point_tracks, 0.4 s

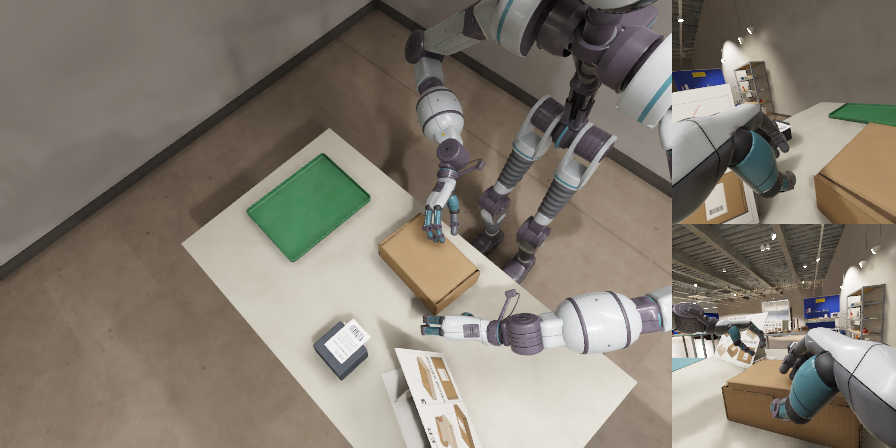R 341 29 1539, 22 95 22, -77 31 -56, 46, tips 21 25 153, 30 91 154, 5 91 155. L 285 274 1406, -33 8 94, 94 -4 34, 34, tips 21 -31 153, 30 -85 154, 6 -86 154. Base. Camera 2291, -10 -47 -88
0: (439.0, 194.9, 1.512)
1: (452.5, 229.0, 1.558)
2: (438.7, 235.8, 1.521)
3: (0.021, 0.025, 0.153)
4: (0.030, 0.091, 0.154)
5: (0.005, 0.091, 0.155)
10: (460.1, 324.9, 1.294)
11: (444.3, 319.2, 1.416)
12: (427.5, 321.3, 1.397)
13: (0.021, -0.031, 0.153)
14: (0.030, -0.085, 0.154)
15: (0.006, -0.086, 0.154)
base: (0.000, 0.000, 0.000)

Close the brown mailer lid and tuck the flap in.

0: (439.9, 196.6, 1.526)
1: (453.2, 230.4, 1.571)
2: (439.6, 237.1, 1.535)
4: (0.030, 0.092, 0.154)
5: (0.006, 0.089, 0.154)
10: (443.4, 313.4, 1.301)
11: (422.6, 320.0, 1.413)
12: (407.1, 319.8, 1.386)
13: (0.021, -0.030, 0.153)
14: (0.030, -0.086, 0.154)
15: (0.005, -0.086, 0.154)
